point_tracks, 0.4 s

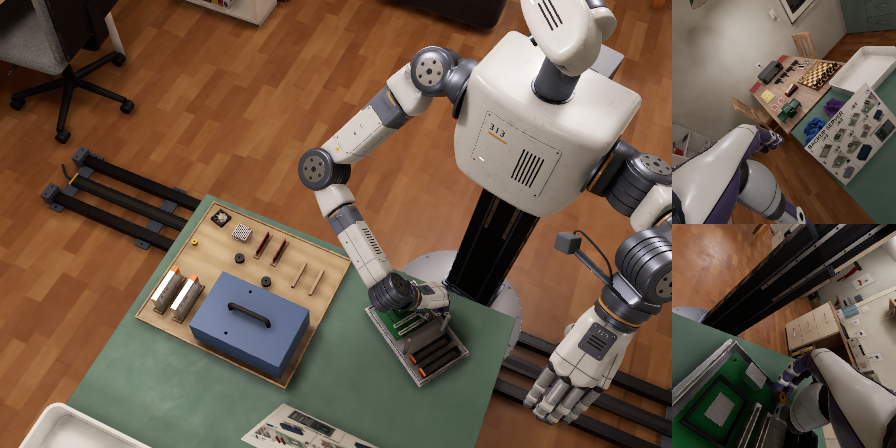R 237 220 1567, 22 67 71, 82 -52 24, 9, tips 13 34 124, 24 58 125, 6 59 126, -9 40 61, -21 40 55. L 314 214 912, -3 51 86, 62 -67 42, 96, tips 15 12 123, 21 -106 124, 4 -106 125, -13 -107 122, -28 -104 102. Base. Camera 1487, 3 -51 -86
0: (425.1, 282.6, 1.481)
1: (426.0, 315.0, 1.563)
2: (435.4, 308.5, 1.570)
3: (0.013, 0.034, 0.124)
4: (0.024, 0.058, 0.125)
5: (0.006, 0.059, 0.126)
6: (-0.009, 0.040, 0.061)
7: (-0.021, 0.040, 0.055)
10: (582.5, 342.1, 0.809)
11: (571.0, 341.3, 0.936)
12: (532.9, 402.9, 0.888)
13: (0.015, 0.012, 0.123)
14: (0.021, -0.106, 0.124)
15: (0.004, -0.106, 0.125)
16: (-0.013, -0.107, 0.122)
17: (-0.028, -0.104, 0.102)
base: (0.000, 0.000, 0.000)

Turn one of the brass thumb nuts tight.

0: (422.7, 294.3, 1.466)
1: (430.6, 317.8, 1.560)
2: (431.8, 307.4, 1.572)
3: (0.015, 0.036, 0.124)
4: (0.024, 0.056, 0.125)
5: (0.006, 0.061, 0.125)
6: (-0.009, 0.040, 0.067)
7: (-0.021, 0.039, 0.060)
10: (582.1, 341.7, 0.809)
11: (570.7, 341.1, 0.936)
12: (532.6, 402.6, 0.888)
